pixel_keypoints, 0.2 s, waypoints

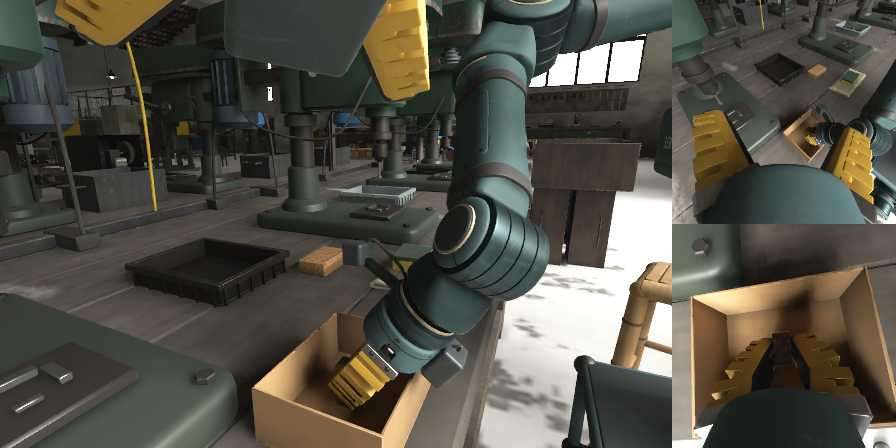R 22 160 400, -52 72 46, 46 -22 86, 14. L -33 -81 176, -30 20 93, 95 8 29, 87. Camera 292, -2 -97 -24

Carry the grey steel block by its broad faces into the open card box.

R591620500506753464532700533 L517036501539274504295198496
